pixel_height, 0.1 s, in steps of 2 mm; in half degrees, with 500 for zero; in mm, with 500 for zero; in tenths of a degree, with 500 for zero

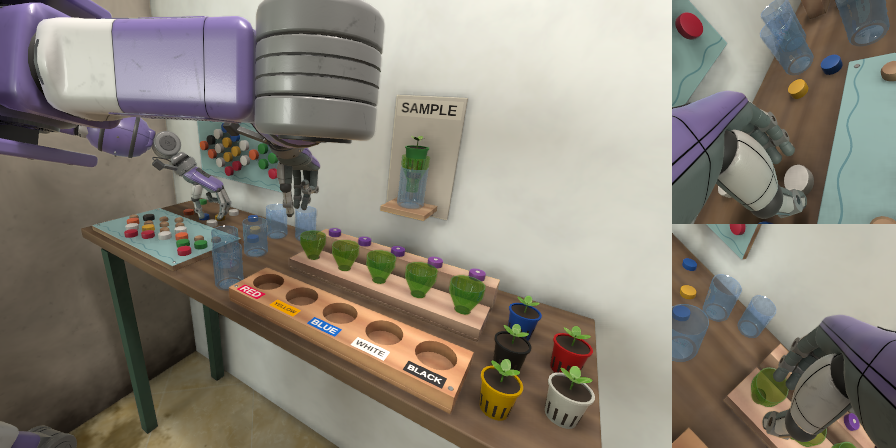R -73 222 663, 1 100 0, 32 0 95, 32, tips 15 23 124, 23 71 126, 6 70 125, -10 40 66. L -354 354 954, 0 100 0, -99 0 -10, 37, tips 15 -21 125, 24 -73 125, 6 -73 126, -10 -40 66. Base. Camera 1189, 1 36 93, 100 -4 0

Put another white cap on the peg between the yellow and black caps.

R295205484500500500501t500500500i500500500r500500500 L210213417500500500499t500500500i500500500m500500500r500500500 B500500500
